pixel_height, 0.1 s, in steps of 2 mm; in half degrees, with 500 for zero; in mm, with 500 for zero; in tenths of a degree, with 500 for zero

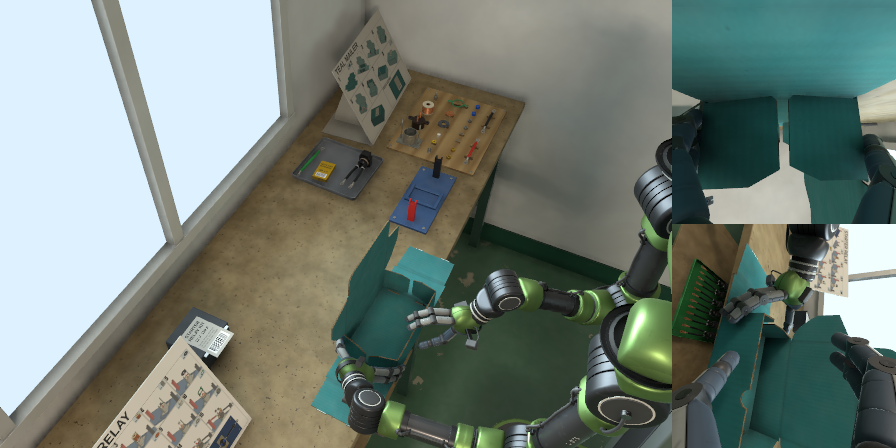R 197 1313 819, -93 34 -13, -33 -94 -5, 101, tips 0 -59 146, 12 59 147, -12 59 147. L 85 1406 820, 37 53 77, -86 -12 50, 126, tips 0 90 135, 12 -87 138, -12 -87 138. Base. Camera 2243, 0 75 67, 100 0 0

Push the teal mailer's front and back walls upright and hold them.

R424311474503511502482t500508500i500489500m500489500 L370352418500500500500t500495503i500506503m500504503 B500500500
